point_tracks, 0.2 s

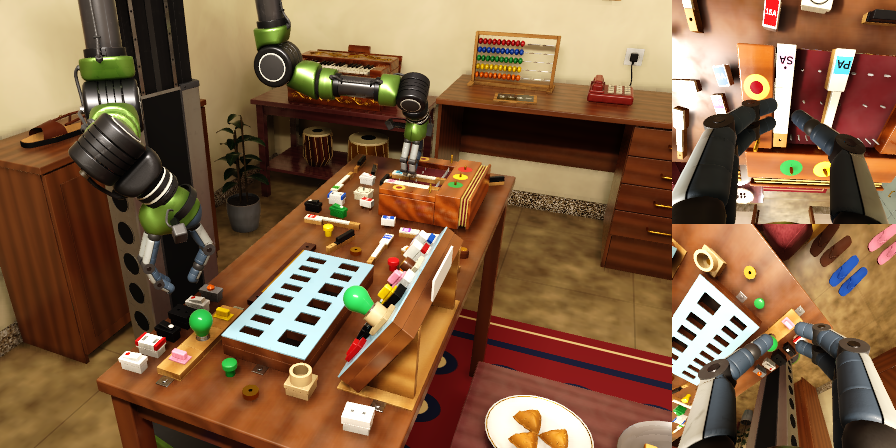R -246 84 920, 0 89 45, -87 22 -44, 24, tips 0 -21 145, 12 20 147, -12 20 147. L 204 -148 1573, -5 88 47, 42 -41 81, 16, tips 0 17 145, 12 -16 147, -12 -16 147. Base. Camera 1511, 0 -89 -45
0: (169.0, 207.4, 0.866)
1: (192.3, 272.8, 0.930)
2: (164.8, 280.0, 0.910)
3: (0.000, -0.021, 0.145)
4: (0.012, 0.020, 0.147)
5: (-0.012, 0.020, 0.147)
10: (416.2, 125.1, 1.516)
11: (413.0, 165.7, 1.587)
12: (408.7, 170.1, 1.558)
13: (0.000, 0.017, 0.145)
14: (0.012, -0.016, 0.147)
15: (-0.012, -0.016, 0.147)
base: (0.000, 0.000, 0.000)

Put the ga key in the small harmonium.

0: (168.9, 207.4, 0.866)
1: (192.5, 272.8, 0.930)
2: (164.6, 280.1, 0.910)
10: (416.6, 124.1, 1.515)
11: (413.3, 164.8, 1.586)
12: (409.0, 169.2, 1.557)
